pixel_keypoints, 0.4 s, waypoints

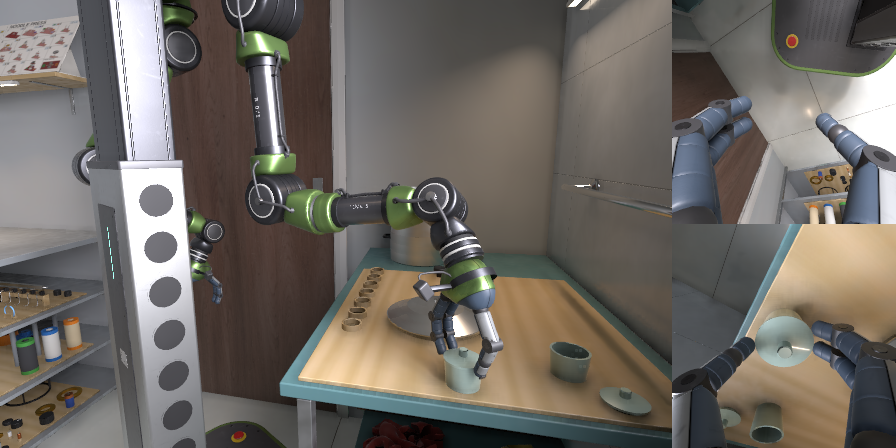R 196 202 577, 1 98 19, -37 -17 91, 57, tips 0 -38 145, 12 35 147, -12 36 147. L -419 253 1183, 12 95 28, -70 28 -65, 64, tips 0 41 145, 12 -40 146, -12 -40 146. Base. Camera 1163, -1 -98 -18

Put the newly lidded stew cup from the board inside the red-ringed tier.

R628595505644727498608686507t500498500i500503500m500503500 L359566500357625503379610497t500499500i500500500m500500500 B500500500
